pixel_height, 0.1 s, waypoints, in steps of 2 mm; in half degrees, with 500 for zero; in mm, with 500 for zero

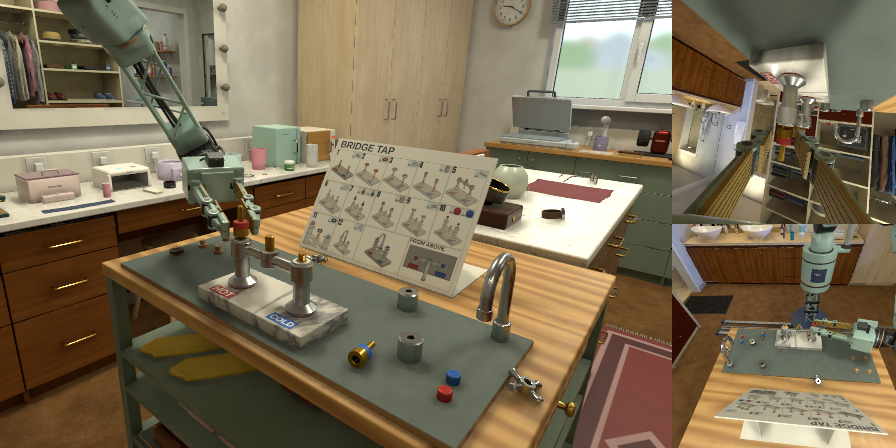R -170 246 766, 45 21 -87, 89 0 46, 41. Camera 1257, 1 30 95, 100 -4 0

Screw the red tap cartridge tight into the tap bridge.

R237221507525490514500
